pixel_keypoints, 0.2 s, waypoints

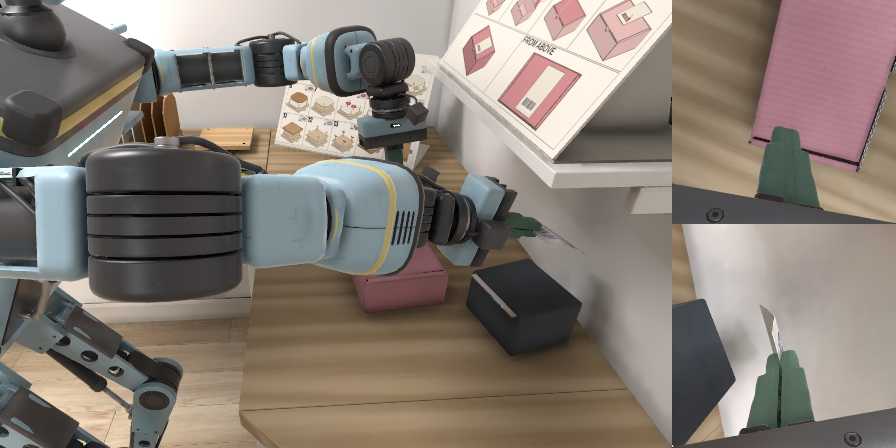R 267 4 638, 90 8 43, 28 -86 -43, 0. L 108 -78 839, 12 91 39, -98 18 -12, 0. Base. Camera 517, 2 -85 -53

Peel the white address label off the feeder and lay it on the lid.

R531470611600497591605475589 L560354496559452497569450497 B501500500
